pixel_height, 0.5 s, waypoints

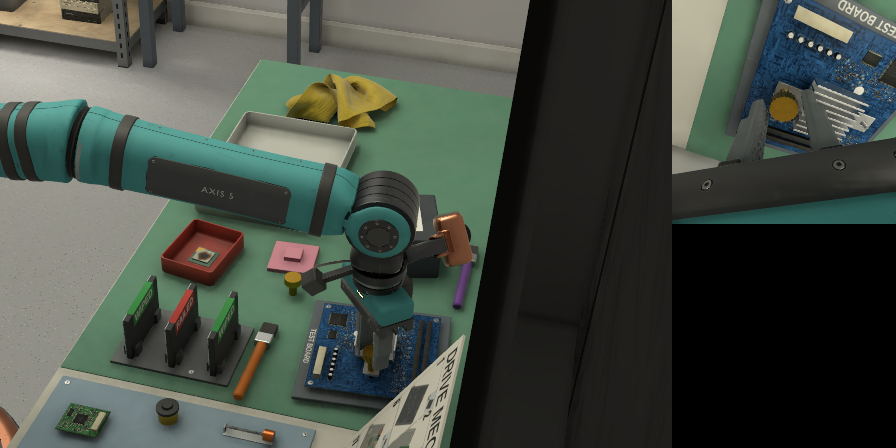R 82 993 1040, 0 100 0, -45 0 89, 33. Camera 1056, 2 60 80, 100 -3 0

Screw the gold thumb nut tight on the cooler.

R372349063501370501500
